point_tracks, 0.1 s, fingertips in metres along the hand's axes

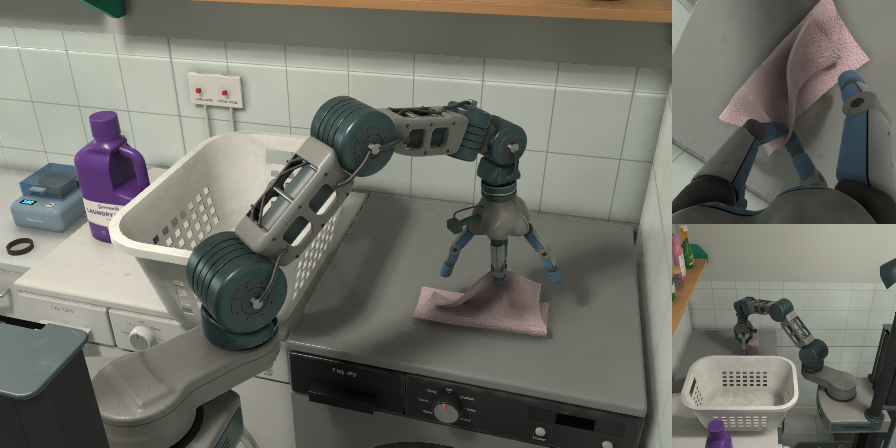R 299 89 1280, 12 87 47, 28 -49 83, 0, tips 0 -7 159, 98 0 155, 0 10 159, -98 0 156. Camera 811, -3 -86 -51
0: (498.3, 214.1, 1.224)
1: (498.7, 275.1, 1.272)
2: (499.6, 269.1, 1.289)
3 thumb: (0.000, -0.007, 0.159)
4 index: (0.098, 0.000, 0.155)
5 middle: (0.000, 0.010, 0.159)
6 ring: (-0.098, 0.000, 0.156)

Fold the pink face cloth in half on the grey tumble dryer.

0: (495.5, 220.7, 1.245)
1: (496.9, 282.1, 1.287)
2: (497.9, 276.5, 1.304)
3 thumb: (0.000, 0.011, 0.148)
5 middle: (0.000, -0.016, 0.143)
6 ring: (-0.098, 0.000, 0.155)
